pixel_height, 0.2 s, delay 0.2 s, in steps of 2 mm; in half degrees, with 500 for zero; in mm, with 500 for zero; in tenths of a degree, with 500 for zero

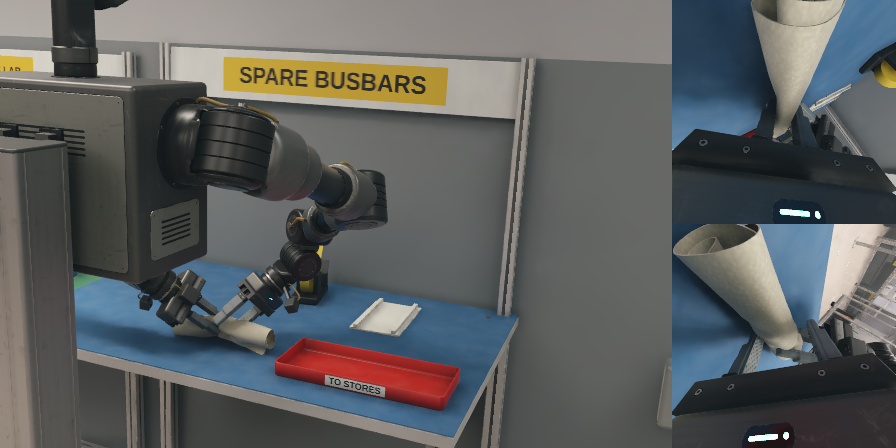R -210 587 1484, -73 65 -23, -32 -61 -72, 62. L -234 589 1494, 73 64 23, 32 -62 72, 21. Base. Camera 1514, 1 23 97, 100 -4 0

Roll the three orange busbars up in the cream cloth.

R227324463560499474500 L215322462441500527490 B500500500
